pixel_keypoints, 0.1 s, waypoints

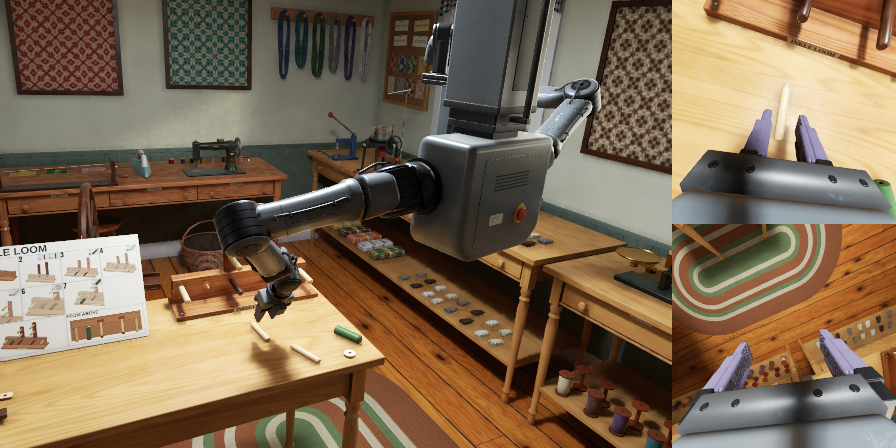R 490 -190 1881, -19 90 39, -24 -43 87, 94. L -207 264 1513, -37 60 71, 83 -13 55, 34. Base. Camera 836, 6 -94 -33

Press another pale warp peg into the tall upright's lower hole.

L440602500 B500500500
